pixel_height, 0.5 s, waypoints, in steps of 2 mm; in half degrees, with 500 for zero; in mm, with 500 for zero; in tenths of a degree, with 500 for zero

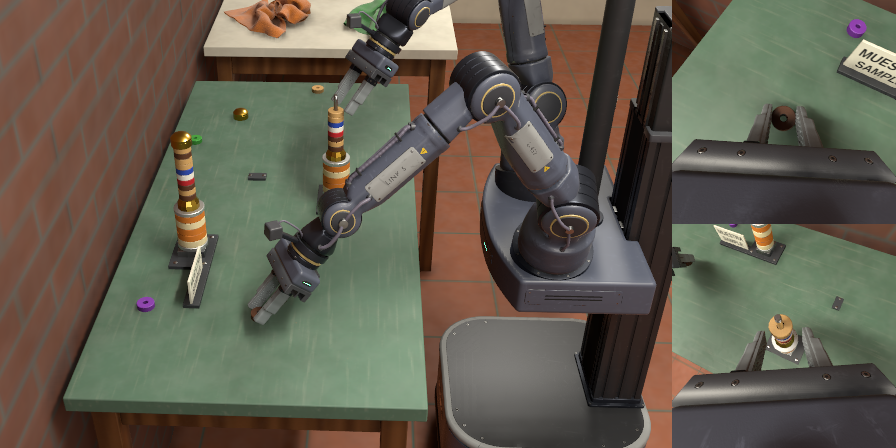R 15 774 1589, -56 78 -28, -44 0 90, 46. L -136 961 1166, -62 75 -22, -33 0 94, 29. Base. Camera 1760, 0 56 83, 100 0 0

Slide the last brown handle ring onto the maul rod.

R343091478501524501506 L277243436500524502471
